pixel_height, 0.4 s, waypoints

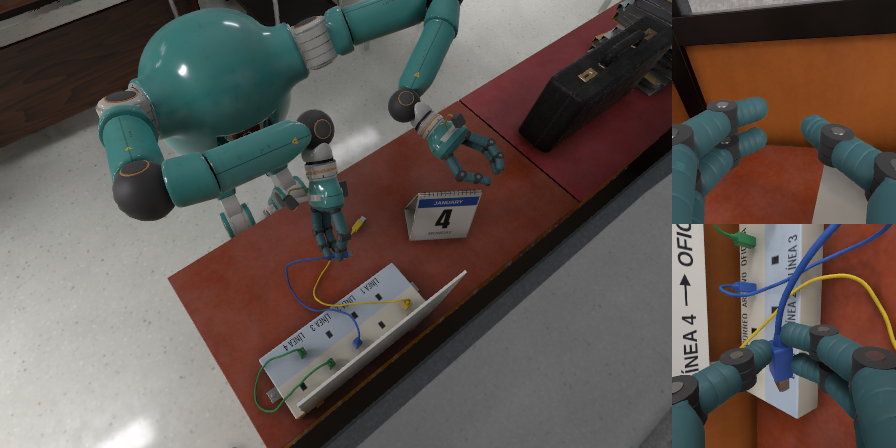R 14 712 312, 17 66 -73, -47 70 53, 7, tips 0 -15 144, 12 6 146, -12 11 145. L 339 682 483, 74 14 -65, -67 15 -73, 22, tips 0 20 145, 12 -19 146, -12 -19 147. Base. Camera 844, 2 89 46, 100 -2 0

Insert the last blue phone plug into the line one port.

R356256136450458556493t500527485i500479488m500479490 L489172162t500501500i500499500m500499500 B500500500
